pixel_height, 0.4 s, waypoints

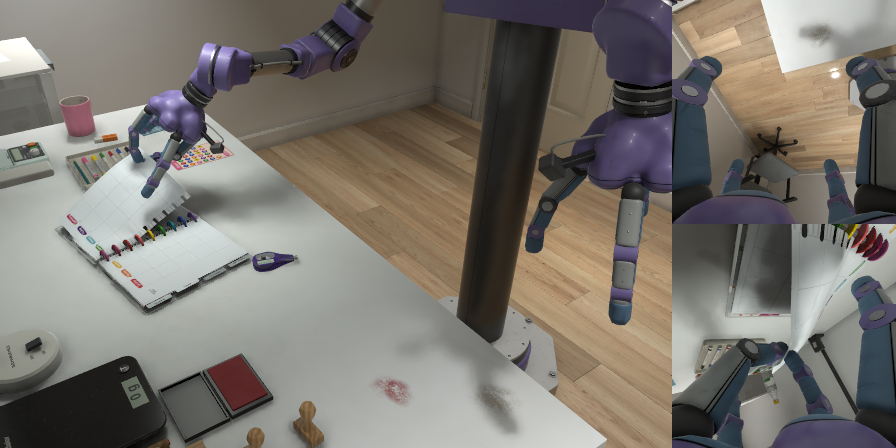R -422 601 1187, -67 74 -9, -69 -66 -30, 0, tips 0 -5 176, 116 0 177, 1 13 175, -125 0 173. L 345 419 580, 16 99 -5, -88 17 45, 195, tips 0 110 179, 110 0 179, 0 -110 179, -110 0 179. Camera 726, 0 55 84, 100 1 0

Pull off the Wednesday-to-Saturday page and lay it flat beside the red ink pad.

R136134185499481501500t500520485i500500500m499470478r497500498 L630251307
